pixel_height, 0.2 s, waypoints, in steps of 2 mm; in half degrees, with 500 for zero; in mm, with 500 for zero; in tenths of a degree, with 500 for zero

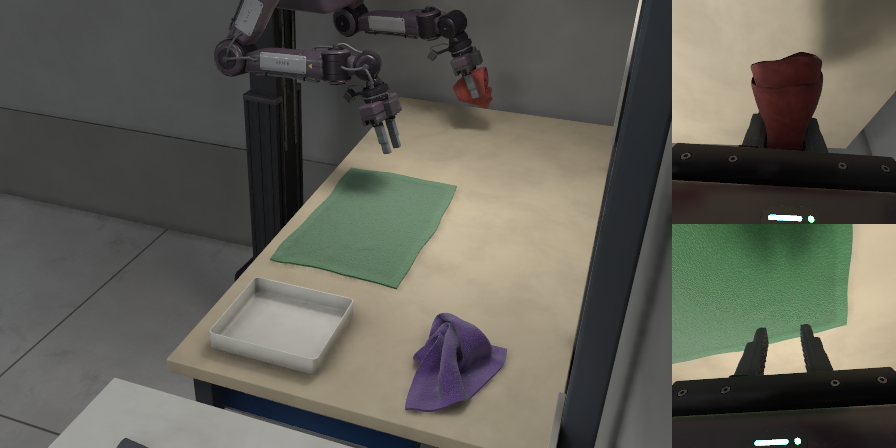R 139 804 1769, 30 93 -22, 58 1 81, 34. L 411 800 2139, 39 90 -17, 42 -1 91, 26. Base. Camera 1737, 0 50 86, 100 0 0

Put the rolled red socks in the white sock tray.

R390145466 L479092471496501500498 B500500500
